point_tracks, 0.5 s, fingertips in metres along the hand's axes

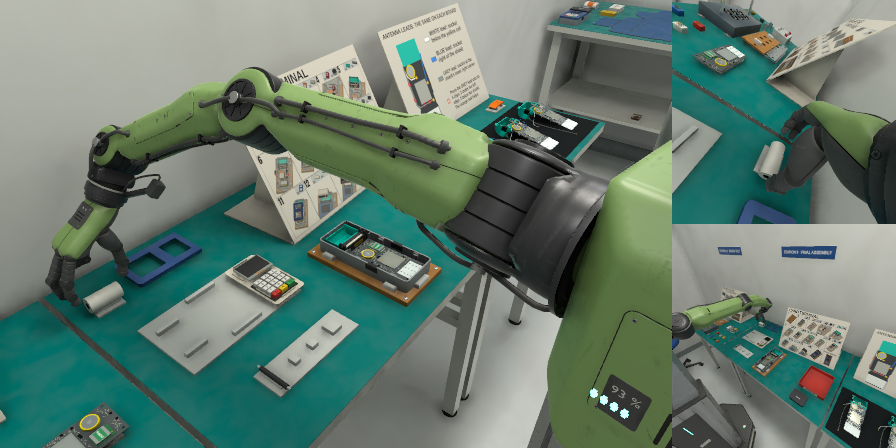R -389 96 862, 0 82 58, -65 44 -62, 72, tips 15 3 125, 23 91 125, 6 90 125, -10 40 66. Base. Camera 1443, 0 -82 -57
0: (76.0, 221.7, 0.793)
1: (122.2, 267.9, 0.891)
2: (69.6, 296.5, 0.834)
3 thumb: (0.015, 0.003, 0.125)
4 index: (0.023, 0.091, 0.125)
5 middle: (0.006, 0.090, 0.125)
6 ring: (-0.010, 0.040, 0.066)
base: (0.000, 0.000, 0.000)

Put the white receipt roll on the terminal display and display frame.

0: (78.1, 227.7, 0.799)
1: (123.8, 272.9, 0.896)
2: (71.8, 301.7, 0.840)
3 thumb: (0.015, 0.004, 0.124)
4 index: (0.023, 0.090, 0.125)
